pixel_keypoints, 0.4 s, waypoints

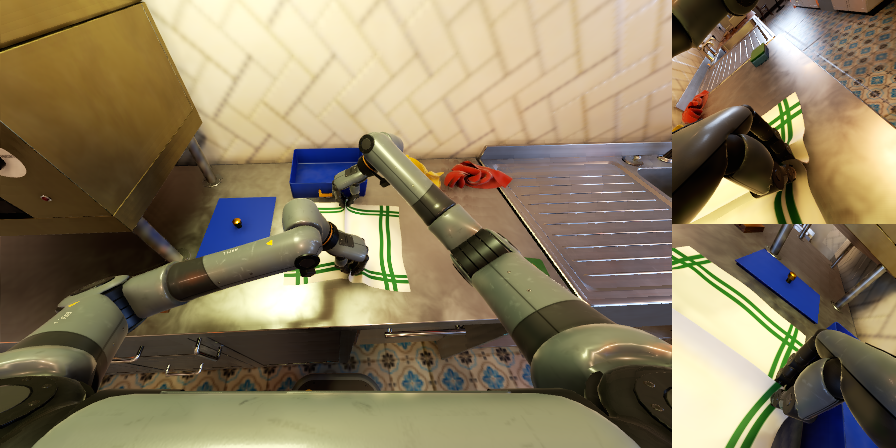R 29 -69 736, 0 63 78, -100 -3 2, 0, tips 17 37 123, 24 52 125, 6 51 125, -13 47 121. L 38 119 586, -1 63 78, -99 9 -8, 0, tips 16 -39 123, 24 -52 124, 6 -51 125, -13 -48 121. Base. Head 0 52. Camera 1465, 0 -62 -78

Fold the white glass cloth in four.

R521386394521438409515438408t504531485i499482491m500490495r500500500 L534494357523544382532543381t505472487i499516493m500510495r500500500 B500500500
